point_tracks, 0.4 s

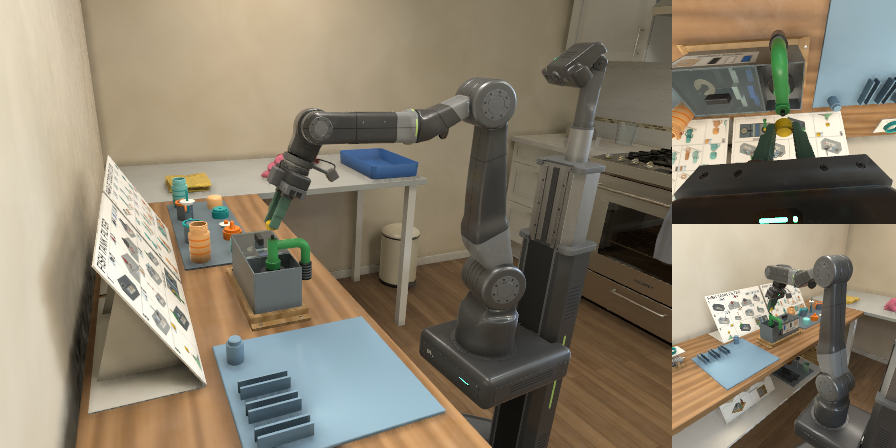R -140 -7 1044, -40 91 14, 42 31 -85, 24. Base. Camera 573, 3 -94 -34
0: (292.9, 169.9, 1.027)
1: (268.8, 216.9, 1.062)
2: (274.8, 223.0, 1.025)
base: (0.000, 0.000, 0.000)

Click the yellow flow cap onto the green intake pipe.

0: (292.9, 171.8, 1.029)
1: (270.3, 220.3, 1.054)
2: (273.1, 223.2, 1.036)
